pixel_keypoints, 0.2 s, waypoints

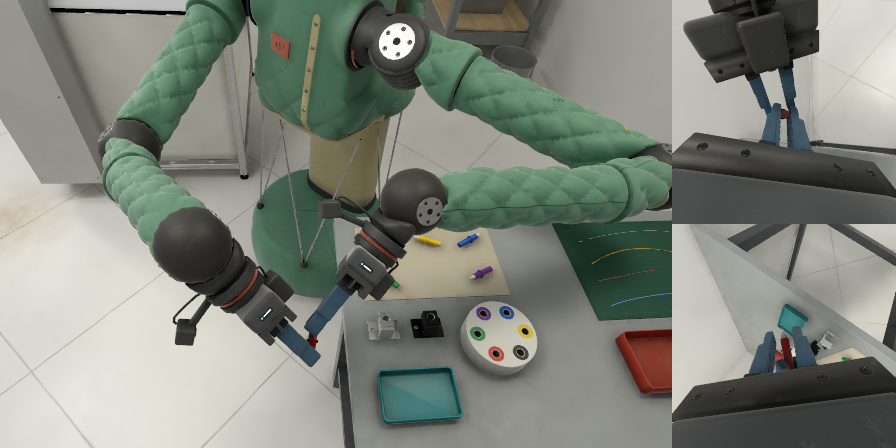R -42 170 604, 59 70 40, -45 -13 88, 25. L -27 133 606, -62 78 6, 5 -4 100, 10. Camera 725, 7 -63 -78

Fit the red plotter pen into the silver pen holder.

R408602500475699494460676506 L534543499479643491477648508
